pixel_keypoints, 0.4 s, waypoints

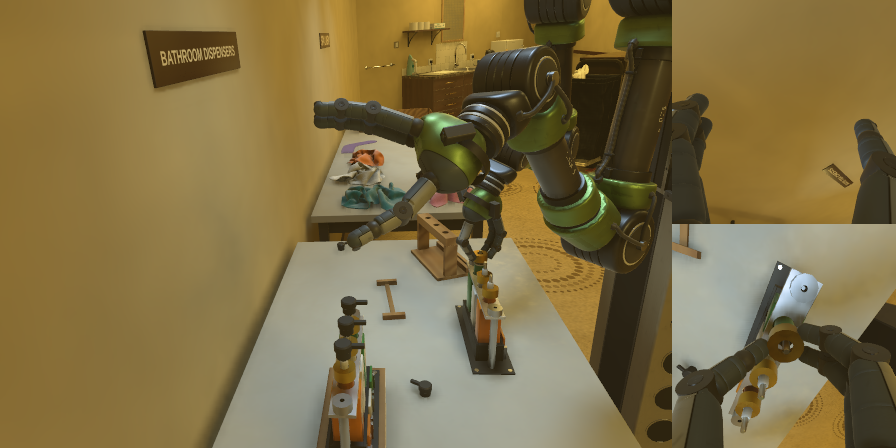R 323 64 1043, 8 91 41, 91 -24 35, 24, tips 0 -21 144, 12 20 147, -12 19 146. L 8 -54 487, -97 21 -12, 24 91 -35, 126, tips 0 75 145, 12 -74 147, -12 -74 147. Base. Camera 653, -7 -93 -37

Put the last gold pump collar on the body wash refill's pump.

R644475504636551507647546502t500510497i500490497m500492497 L614390500524517500491336500 B500500500
